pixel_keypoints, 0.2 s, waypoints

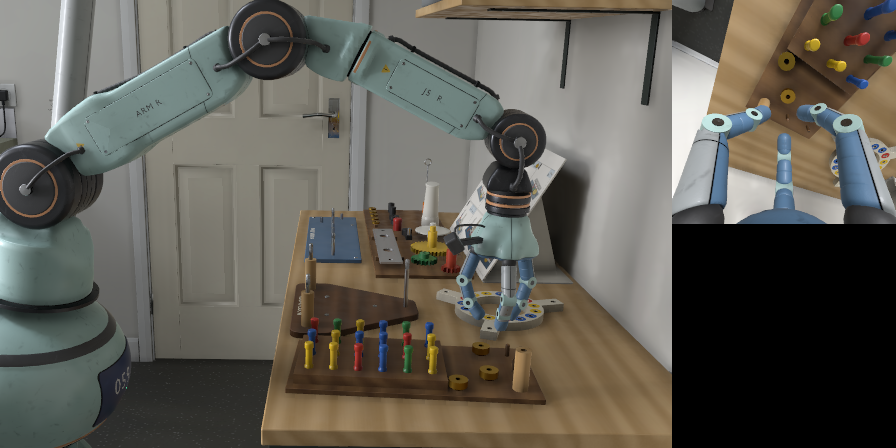R 230 128 1005, -3 97 25, 2 -25 97, 35, tips 0 -26 147, 22 13 147, -22 13 146. Base. Camera 485, 2 -97 -25

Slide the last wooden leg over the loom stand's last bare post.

R692529483689664480679639485t500500500i500500500m499501500 B500500500
